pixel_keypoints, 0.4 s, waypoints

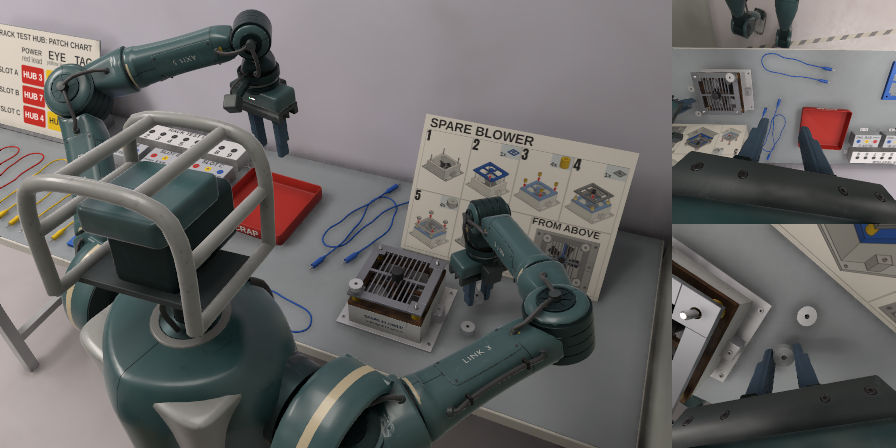R 276 140 1203, 6 74 67, 92 -29 24, 26. L -115 -142 1101, 8 74 66, -78 -36 51, 42. Base. Camera 968, -7 -75 -66

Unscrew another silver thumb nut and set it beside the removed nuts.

R644558518625629515651614518 L425292500 B500500500
